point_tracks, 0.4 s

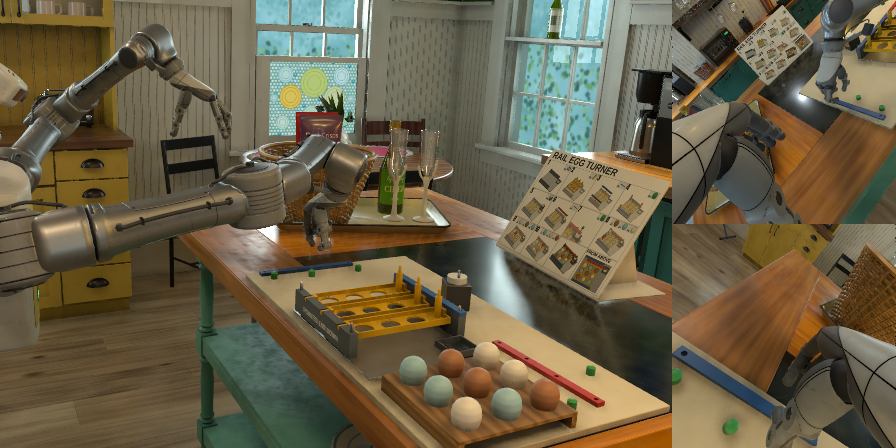R -44 53 1658, -2 97 22, -45 -21 87, 15, tips 16 29 122, 18 73 123, 7 47 80, -11 43 72. L -329 -221 1738, -4 96 26, -99 -1 -12, 104, tips 9 10 133, 25 -112 135, 6 -113 135, -11 -113 131. Base. Camera 561, 4 -96 -27
0: (316.5, 194.9, 1.631)
1: (318.9, 248.0, 1.643)
2: (312.5, 244.4, 1.673)
3: (0.016, 0.029, 0.122)
4: (0.018, 0.073, 0.123)
5: (0.007, 0.047, 0.080)
6: (-0.011, 0.043, 0.072)
10: (198.2, 81.0, 1.707)
11: (172.3, 130.8, 1.730)
12: (224.4, 132.2, 1.746)
13: (0.009, 0.010, 0.133)
14: (0.025, -0.112, 0.135)
15: (0.006, -0.113, 0.135)
16: (-0.011, -0.113, 0.131)
base: (0.000, 0.000, 0.000)

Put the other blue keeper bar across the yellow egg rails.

0: (316.1, 205.6, 1.637)
1: (318.3, 258.3, 1.650)
2: (312.0, 254.4, 1.680)
3: (0.016, 0.030, 0.122)
5: (0.007, 0.047, 0.079)
10: (198.3, 81.0, 1.707)
11: (172.3, 130.8, 1.730)
12: (224.4, 132.2, 1.746)
